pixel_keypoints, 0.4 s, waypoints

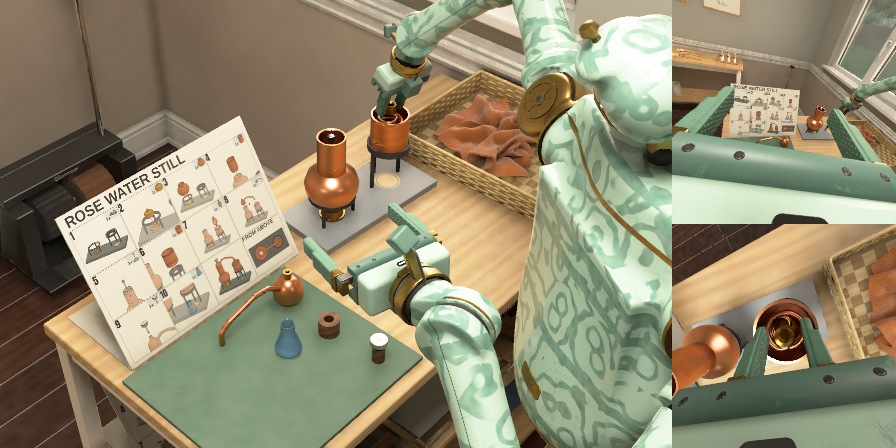R 111 -241 2004, -20 54 82, 81 -38 45, 38. L 23 9 1190, -51 -50 70, 86 -35 38, 110. Base. Camera 1319, 0 -76 -65

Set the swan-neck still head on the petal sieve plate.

R569258496543324496565310496 L574589500562481500472537500 B500500500
